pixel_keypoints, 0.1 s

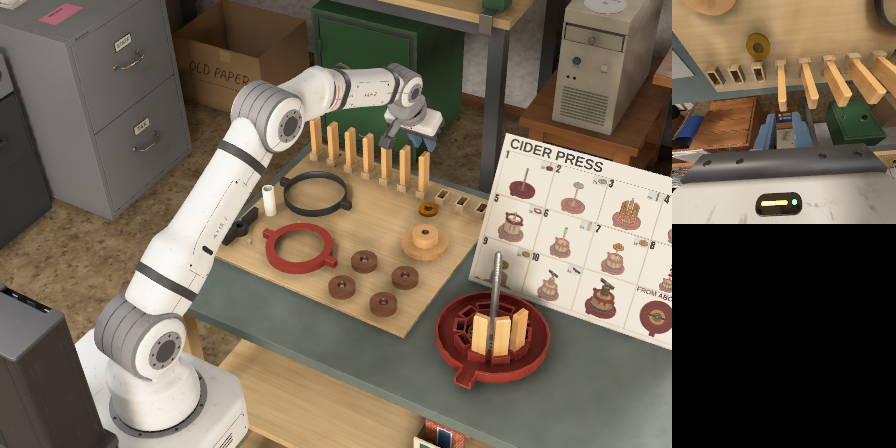R 187 -171 1962, 29 42 86, -84 -32 44, 23. Base. Camera 1303, -5 -76 -65

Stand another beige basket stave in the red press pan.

R574337501595385501578376501 B500500500
